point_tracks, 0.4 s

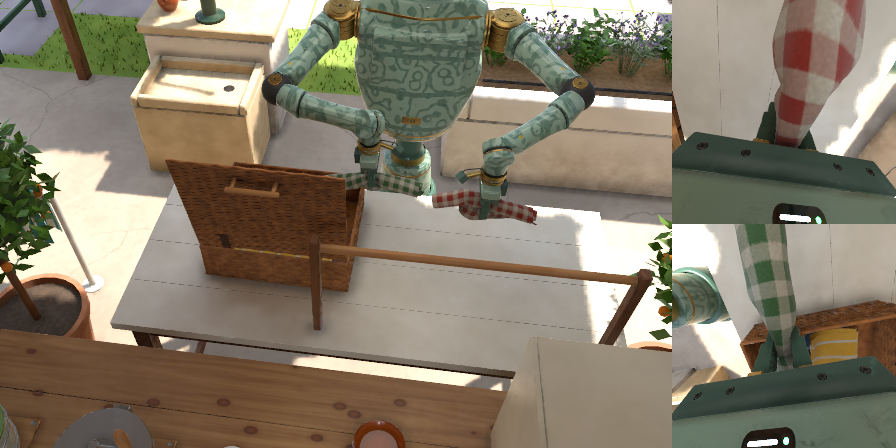R 108 -131 1842, 10 68 72, -14 73 -67, 18. L 414 -34 1739, -2 71 70, 13 -69 71, 19. Base. Camera 1474, 0 -68 -73
0: (369.0, 147.8, 1.755)
1: (372.1, 174.6, 1.854)
2: (370.7, 183.4, 1.829)
10: (490.6, 178.2, 1.655)
11: (481.9, 206.2, 1.753)
12: (482.4, 215.5, 1.726)
base: (0.000, 0.000, 0.000)

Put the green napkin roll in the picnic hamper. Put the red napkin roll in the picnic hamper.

0: (369.0, 147.6, 1.755)
1: (371.9, 175.4, 1.852)
2: (370.9, 182.1, 1.832)
10: (490.6, 177.8, 1.655)
11: (482.0, 208.1, 1.746)
12: (482.3, 212.9, 1.732)
base: (0.001, -0.018, 0.000)
